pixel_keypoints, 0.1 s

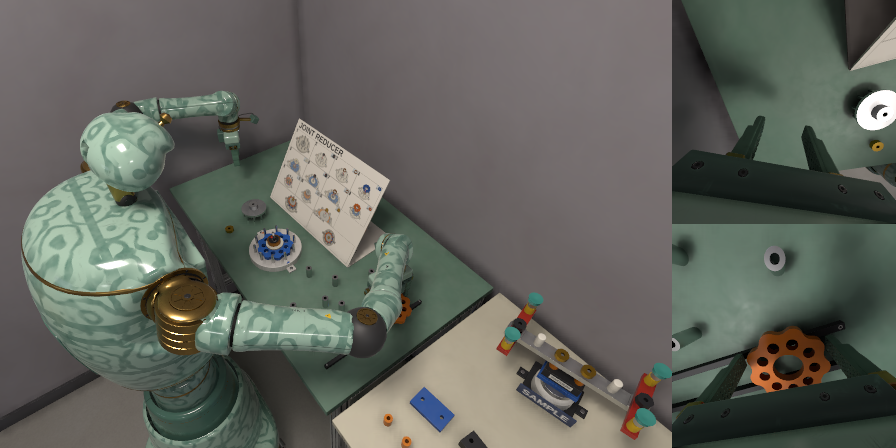R 142 210 1167, 0 71 71, 86 -36 36, 110. L -352 -235 1485, 0 70 71, 20 69 -69, 52. Base. Camera 1002, 0 -71 -71

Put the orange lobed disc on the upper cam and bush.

R554571500536621506562601494 L394355500 B500500500
